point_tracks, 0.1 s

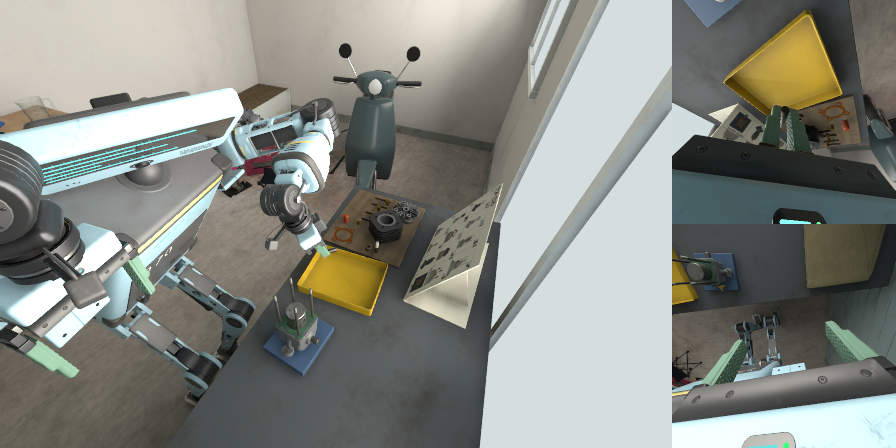R -292 126 392, 0 74 67, -33 64 -70, 110. L -34 69 803, 40 57 72, -34 -63 70, 11. Base. Camera 1484, 0 -74 -67
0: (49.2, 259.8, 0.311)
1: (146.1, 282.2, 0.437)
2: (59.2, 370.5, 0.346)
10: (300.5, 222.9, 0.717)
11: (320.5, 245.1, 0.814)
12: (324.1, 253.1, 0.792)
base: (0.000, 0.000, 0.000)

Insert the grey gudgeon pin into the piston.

0: (49.0, 259.9, 0.311)
1: (146.0, 282.3, 0.437)
2: (59.1, 370.6, 0.346)
10: (286.2, 224.6, 0.708)
11: (309.8, 250.1, 0.796)
12: (310.8, 255.9, 0.781)
